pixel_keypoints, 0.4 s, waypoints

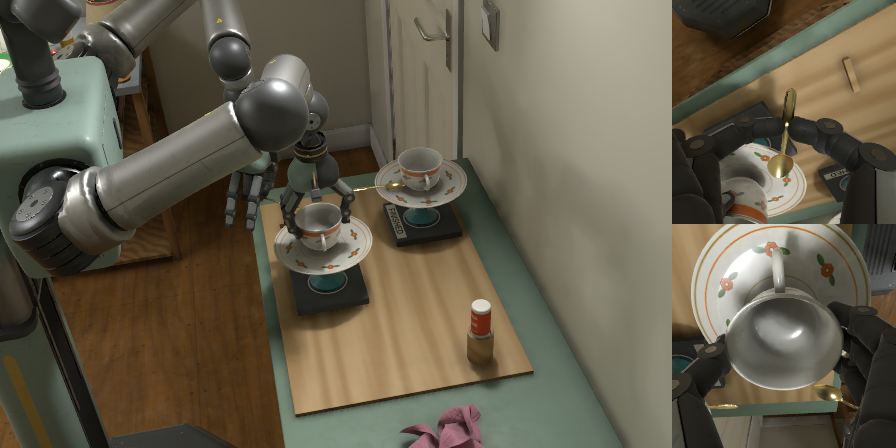R -32 -7 1633, 8 79 60, -98 16 -8, 79, tips 0 -49 145, 23 42 146, 0 47 146, -23 41 147. L -147 -49 1735, 9 79 60, 40 -58 71, 2, tips 0 12 129, 23 -92 137, 0 -7 130, -23 -92 137. Base. Camera 1153, -8 -79 -61

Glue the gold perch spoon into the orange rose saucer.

R476414500505488499460498500t500514500i500492499m500487499r500489499 L405408477414481477414488478t500497498i500500500m500505497r500500500 B500500500
